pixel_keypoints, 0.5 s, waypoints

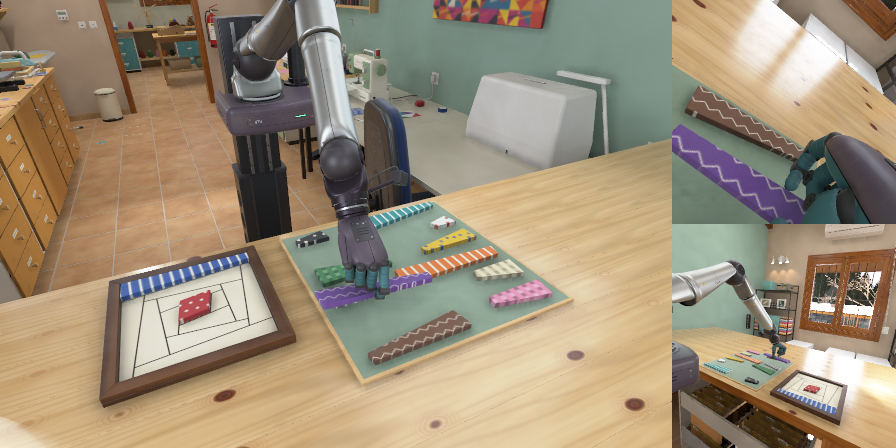R 64 118 726, 3 86 51, 29 48 -83, 16, tips 17 25 107, 17 67 108, 6 45 63, -10 42 56, -22 41 51. Base. Camera 536, -3 -86 -51

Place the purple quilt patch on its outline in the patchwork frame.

R427519477438599471433610489t500504498i500495498m500500500r500500500l501499500 B500500500
